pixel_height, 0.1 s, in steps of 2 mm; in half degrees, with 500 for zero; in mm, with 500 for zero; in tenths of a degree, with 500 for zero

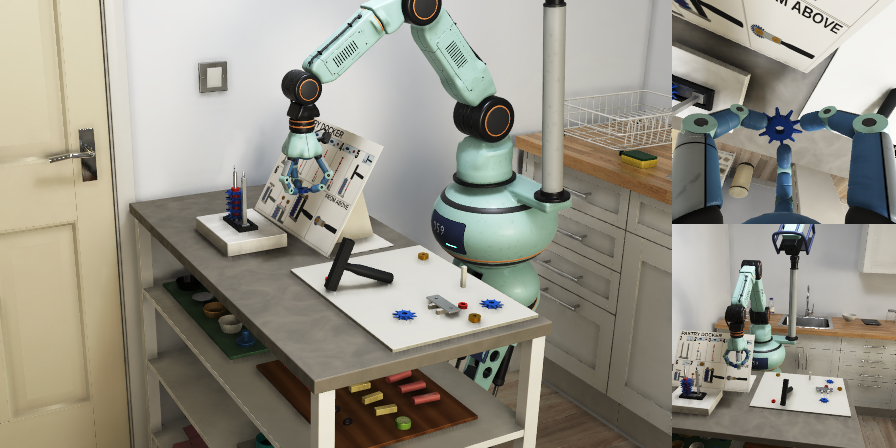R -73 688 2172, 1 100 0, 37 0 -93, 40, tips 0 -29 132, 24 14 132, -24 14 132. Base. Camera 1717, 0 33 94, 100 -1 0

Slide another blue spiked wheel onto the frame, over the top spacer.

R286182520500496500485t500503499i496498498m504498498
